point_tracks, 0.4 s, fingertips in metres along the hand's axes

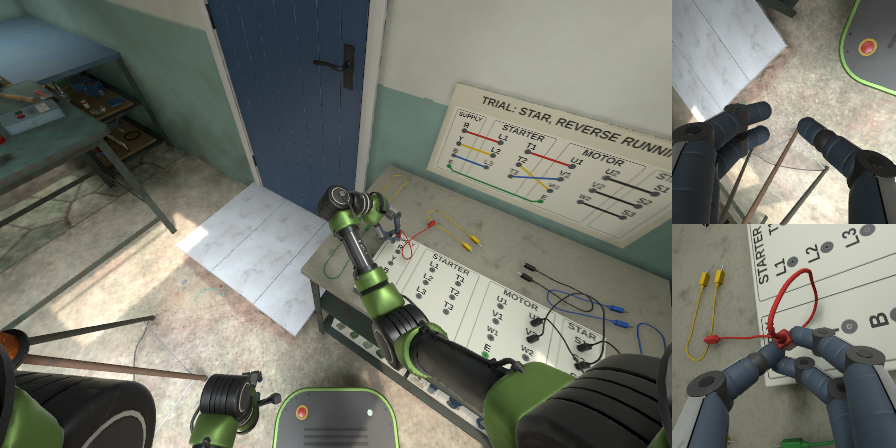R 181 28 807, 64 61 48, -60 78 -19, 0, tips 0 -8 144, 12 13 146, -12 -4 141. L -219 451 732, -7 20 98, 16 97 -18, 22, tips 0 20 145, 12 -19 146, -12 -19 146. Base. Head 0 53. Camera 1551, 0 -60 -80
0: (372.2, 207.0, 0.750)
1: (396.6, 229.7, 0.809)
2: (393.0, 234.9, 0.805)
3 thumb: (0.000, -0.008, 0.144)
4 index: (0.012, 0.013, 0.146)
5 middle: (-0.012, -0.004, 0.141)
10: (243.3, 408.6, 0.615)
11: (255.7, 395.9, 0.728)
12: (254.1, 379.2, 0.736)
13 thumb: (0.000, 0.020, 0.145)
14 index: (0.012, -0.019, 0.146)
15 middle: (-0.012, -0.019, 0.146)
base: (0.000, 0.000, 0.000)
head: (0.000, 0.921)

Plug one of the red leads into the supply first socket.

0: (370.0, 212.6, 0.757)
1: (394.2, 235.1, 0.816)
2: (390.6, 240.3, 0.811)
3 thumb: (0.000, 0.000, 0.141)
4 index: (0.012, -0.005, 0.137)
5 middle: (-0.012, -0.003, 0.141)
10: (243.3, 408.7, 0.615)
11: (255.7, 396.0, 0.728)
12: (254.1, 379.2, 0.736)
14 index: (0.012, -0.019, 0.147)
